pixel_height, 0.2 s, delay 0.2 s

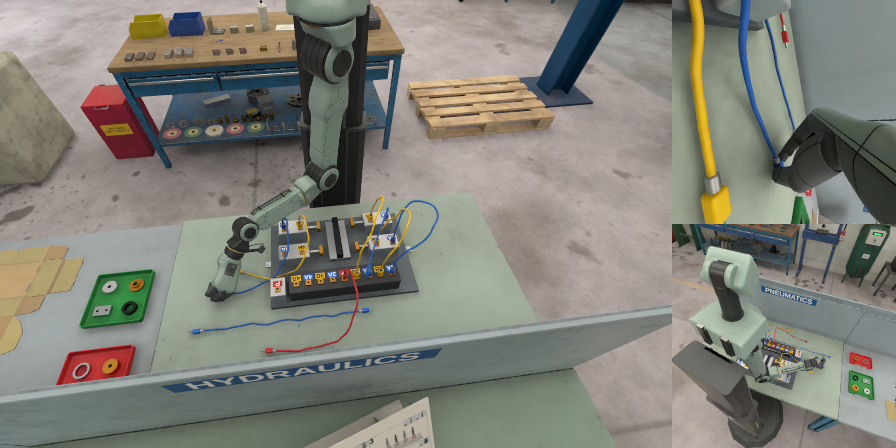R -430 1016 492, -66 75 -11, 13 -3 -99, 2, tips 19 41 149, 21 72 151, 8 52 90, -13 49 79. Base. Camera 1033, -1 79 62, 100 1 0

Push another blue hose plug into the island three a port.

R215293017500500500498t503520492i504478492m500500494r500500495
